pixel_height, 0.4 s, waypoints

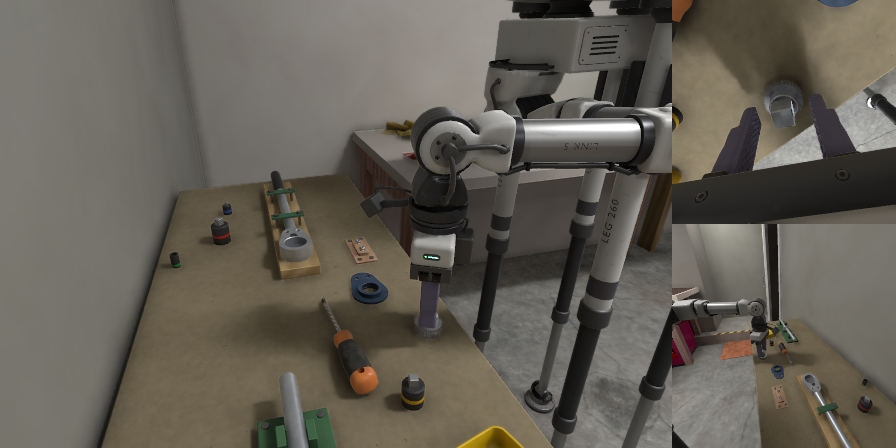R 113 350 462, 0 100 0, 28 0 96, 46. Camera 392, -2 44 90, 100 4 0

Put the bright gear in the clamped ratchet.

R429304042500500500468
